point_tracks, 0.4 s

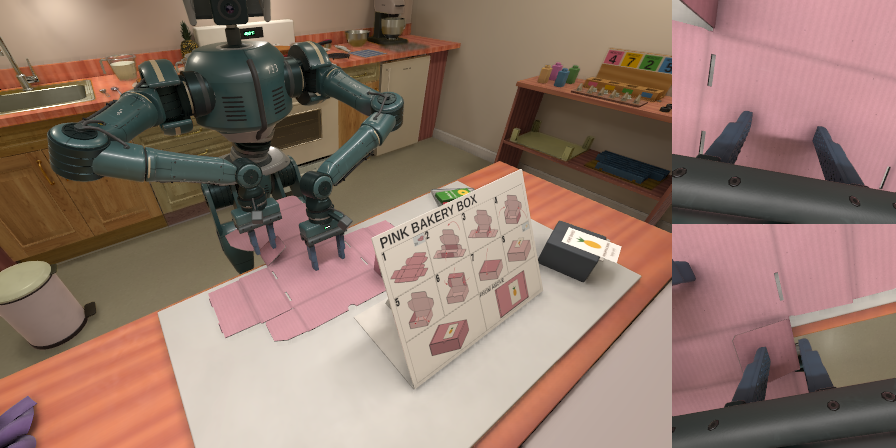R -188 59 854, 10 85 51, -85 34 -41, 34. L -20 93 852, 13 88 45, -85 33 -41, 70. Base. Camera 1426, -1 -79 -61
0: (253.6, 205.5, 0.792)
1: (273.3, 241.7, 0.865)
2: (254.3, 249.2, 0.843)
10: (320.7, 218.0, 0.798)
11: (312.6, 265.0, 0.834)
12: (341.8, 252.1, 0.870)
base: (0.000, 0.000, 0.000)

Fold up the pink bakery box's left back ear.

0: (259.6, 214.2, 0.813)
1: (278.5, 248.7, 0.886)
2: (260.0, 256.3, 0.864)
10: (321.1, 221.4, 0.805)
11: (312.8, 267.9, 0.841)
12: (341.9, 254.9, 0.878)
